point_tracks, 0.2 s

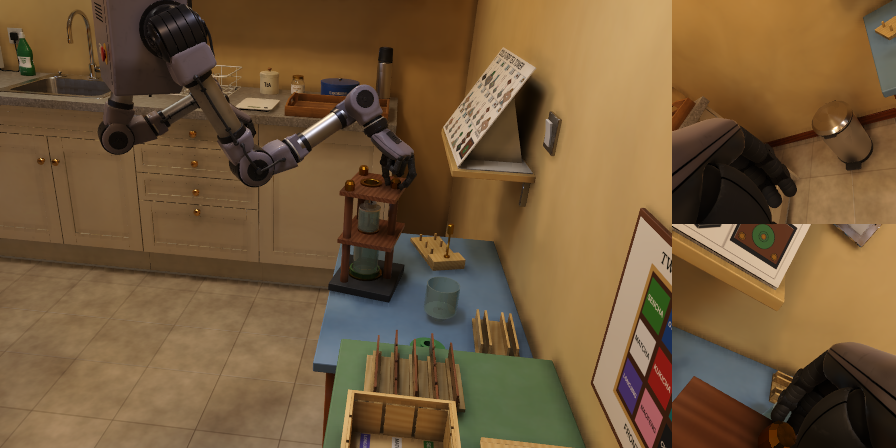R 155 -108 1475, -5 91 40, 91 21 -37, 25, tips 15 26 125, 22 67 125, 5 65 125, -12 42 57, -28 40 51. L -319 -271 1921, -5 89 45, -90 16 -42, 31, tips 15 -24 125, 23 -70 125, 5 -69 125, -11 -40 66, -27 -37 59. Base. Camera 792, 5 -91 -40
0: (399.6, 135.4, 1.427)
1: (387.0, 179.4, 1.483)
2: (403.3, 182.6, 1.467)
3: (0.015, 0.026, 0.125)
4: (0.022, 0.067, 0.125)
5: (0.005, 0.065, 0.125)
6: (-0.012, 0.042, 0.057)
7: (-0.028, 0.040, 0.051)
10: (238.8, 106.8, 1.866)
11: (232.4, 142.8, 1.910)
12: (246.9, 141.2, 1.931)
13: (0.015, -0.024, 0.125)
14: (0.023, -0.070, 0.125)
15: (0.005, -0.069, 0.125)
16: (-0.011, -0.040, 0.066)
17: (-0.027, -0.037, 0.059)
base: (0.000, 0.000, 0.000)

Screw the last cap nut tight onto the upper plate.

0: (399.7, 135.5, 1.427)
1: (386.6, 180.7, 1.474)
2: (403.8, 181.4, 1.476)
3: (0.015, 0.027, 0.124)
4: (0.022, 0.066, 0.125)
7: (-0.027, 0.040, 0.051)
10: (238.8, 106.8, 1.866)
11: (232.4, 142.8, 1.910)
12: (247.0, 141.2, 1.931)
14: (0.023, -0.069, 0.125)
16: (-0.012, -0.041, 0.065)
17: (-0.027, -0.037, 0.058)
